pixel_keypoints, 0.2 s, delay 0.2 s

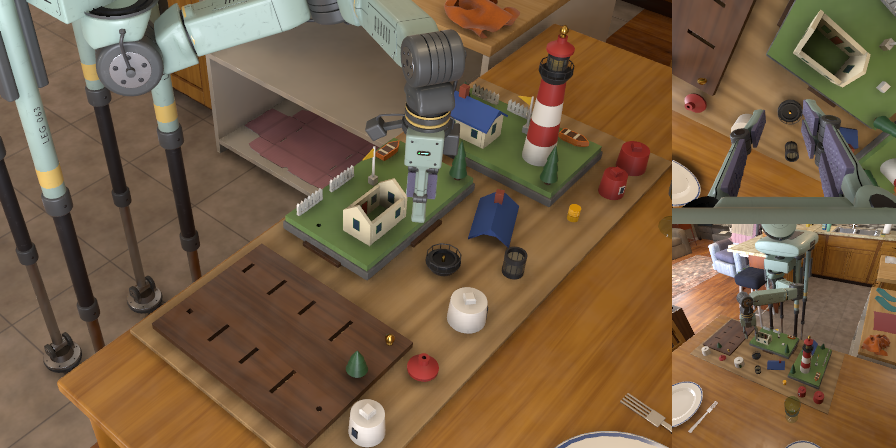R 128 -37 1271, 0 73 68, 15 -67 73, 45. Base. Camera 996, 0 -74 -68

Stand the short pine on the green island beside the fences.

R558461448547579450562531453 B500500500
